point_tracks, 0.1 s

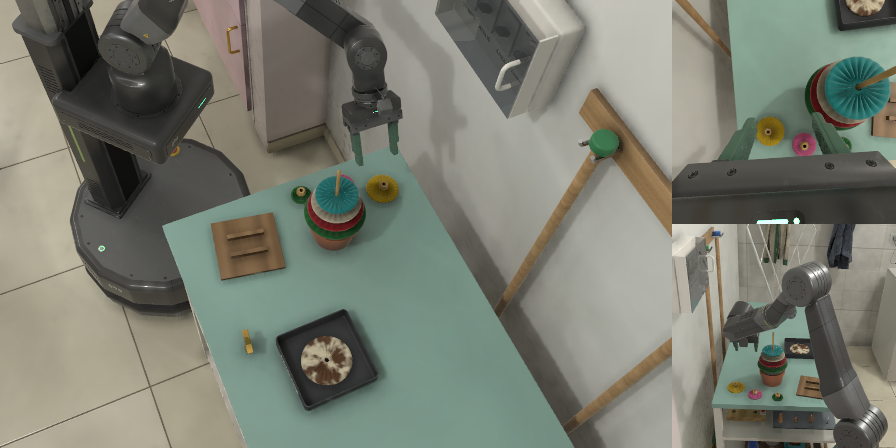R 83 -145 1537, 12 81 57, -92 31 -24, 68. Base. Camera 1454, 5 -49 -87
0: (369.8, 99.6, 1.469)
1: (394.7, 146.3, 1.548)
2: (356.1, 158.6, 1.527)
base: (0.000, 0.000, 0.000)

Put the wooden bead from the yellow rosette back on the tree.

0: (379.3, 99.5, 1.508)
1: (398.2, 145.2, 1.586)
2: (375.6, 154.8, 1.571)
